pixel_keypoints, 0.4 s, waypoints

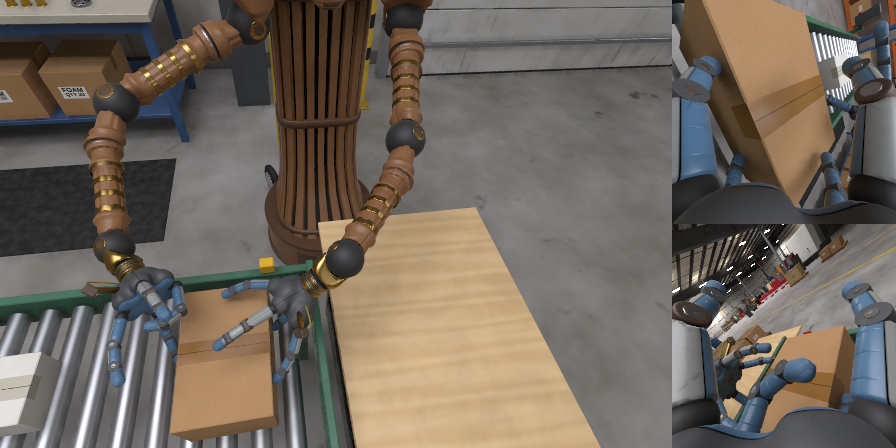R -314 227 689, 68 61 -40, -14 65 74, 195, tips 0 -110 179, 110 0 179, 11 146 156, 26 0 114. L -194 250 800, -76 62 19, -33 -10 -94, 195, tips 0 110 179, 113 -3 177, 3 -114 177, -110 0 179. Camera 958, 5 -60 -79

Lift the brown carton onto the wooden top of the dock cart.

R341605503358625495384693499t500500500i500500500m497496503r500500500 L444615500375674499429648499i493504503m498508503
